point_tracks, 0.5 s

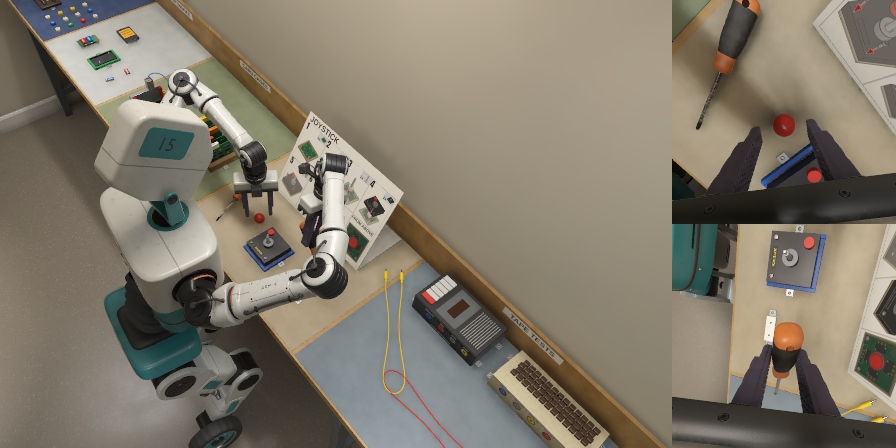R -68 41 1578, -24 71 66, 73 -31 60, 33. L -245 -41 1799, -5 60 80, 99 -7 12, 61. Base. Camera 1483, 5 -60 -80
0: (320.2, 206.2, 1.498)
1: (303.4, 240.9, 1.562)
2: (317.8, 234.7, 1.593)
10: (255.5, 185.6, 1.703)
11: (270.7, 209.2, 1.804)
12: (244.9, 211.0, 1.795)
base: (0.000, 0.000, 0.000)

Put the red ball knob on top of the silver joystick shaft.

0: (312.3, 226.1, 1.615)
1: (312.7, 263.1, 1.667)
2: (318.9, 261.2, 1.674)
10: (255.3, 185.4, 1.703)
11: (270.6, 209.0, 1.804)
12: (244.9, 210.8, 1.795)
